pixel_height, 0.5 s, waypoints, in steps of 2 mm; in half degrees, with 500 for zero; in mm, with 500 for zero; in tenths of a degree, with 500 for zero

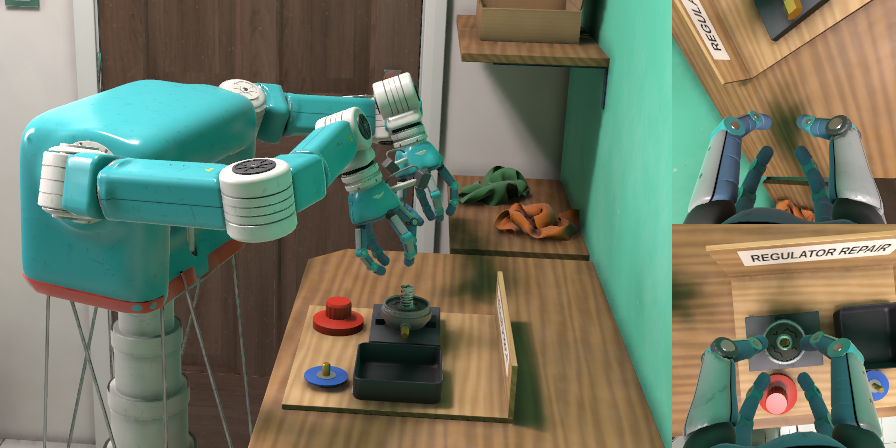R 107 592 1616, 40 91 -8, -76 29 -59, 50, tips 0 -32 123, 32 0 123, 0 32 123, -32 0 123. L 184 581 1815, 33 92 -21, -93 28 -25, 41, tips 0 28 123, 27 0 123, 0 -27 123, -27 0 123. Base. Camera 1560, 1 32 95, 100 -2 0

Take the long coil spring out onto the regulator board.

R402273472500500500490t500506500i495500500m500495500r505500500 L433213490500500500501t500500500i500500500m500500500r500500500 B500500500
